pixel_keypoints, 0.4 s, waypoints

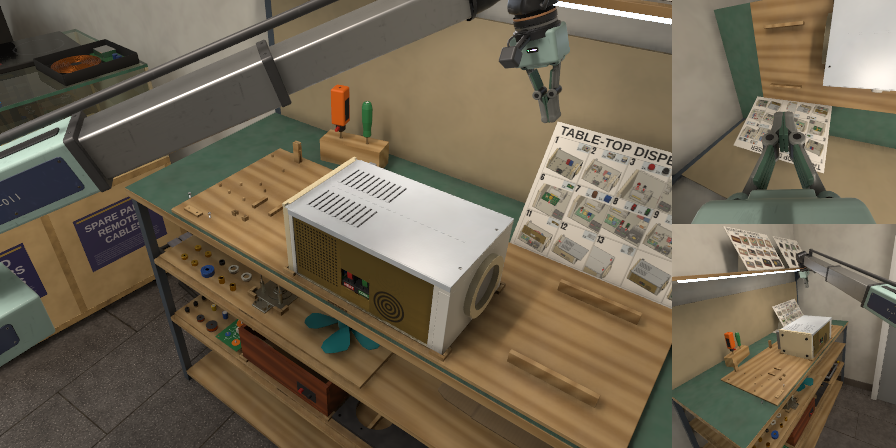R 350 -182 891, 31 87 39, -71 -6 70, 0. Base. Camera 829, -2 -80 -60

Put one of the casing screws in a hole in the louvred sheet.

R608258597627353603617355599 B500500500
